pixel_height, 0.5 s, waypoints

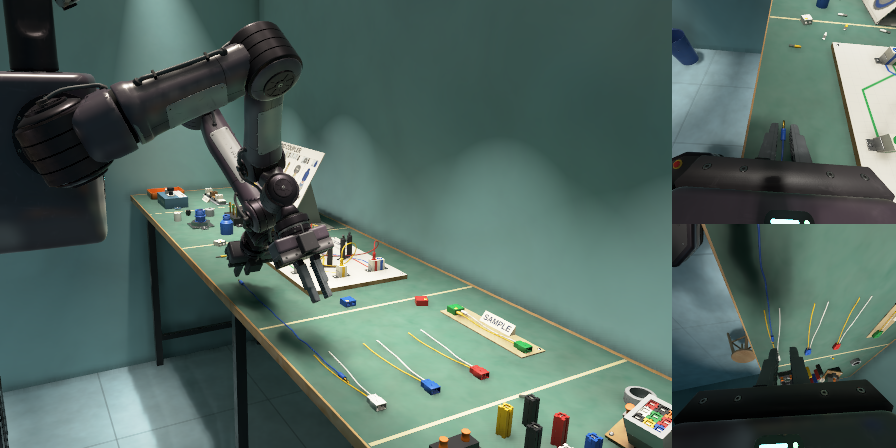R -22 403 1022, 40 84 -37, 83 -16 53, 16. L -227 487 1384, -33 71 63, 89 0 46, 16. Base. Camera 526, 0 25 97, 100 -2 0

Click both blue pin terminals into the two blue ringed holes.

R320293122 L241279014500501500500 B500500500
